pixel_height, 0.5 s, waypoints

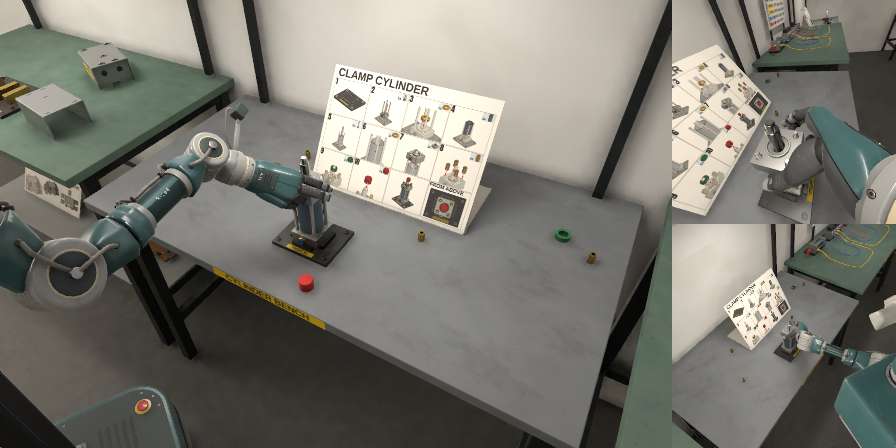R -97 609 789, 39 70 60, 84 0 -54, 89, tips 15 -5 124, 23 98 125, 7 98 126, -10 40 64, -22 39 57. Base. Camera 771, -4 67 74, 100 6 0

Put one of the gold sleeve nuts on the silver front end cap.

R284138300500500500501t500500500i500500500m500500500r500500502l501500502 B500500500
